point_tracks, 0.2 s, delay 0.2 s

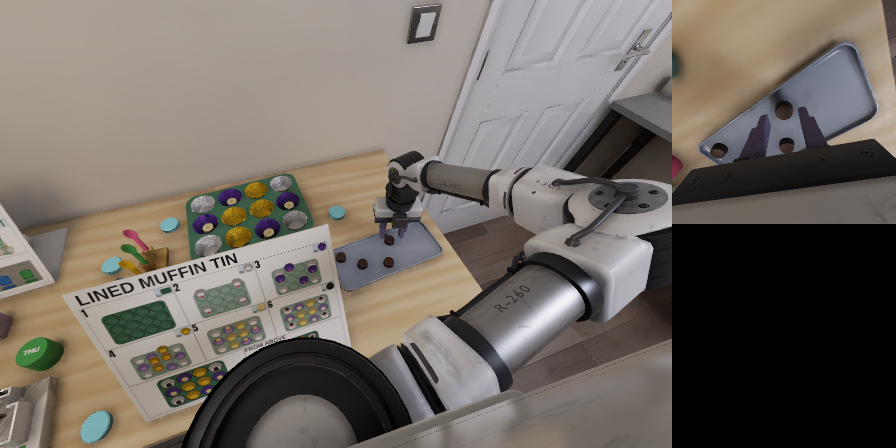R 150 24 774, 0 62 79, 100 -1 1, 40. Base. Head -16 52. Camera 669, 0 -62 -79
0: (397.9, 202.2, 0.680)
1: (379.4, 232.1, 0.774)
2: (401.4, 231.8, 0.775)
base: (0.000, 0.000, 0.000)
head: (-0.281, 0.908)

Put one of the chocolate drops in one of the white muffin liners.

0: (396.0, 208.7, 0.697)
1: (378.1, 237.3, 0.791)
2: (399.6, 237.0, 0.792)
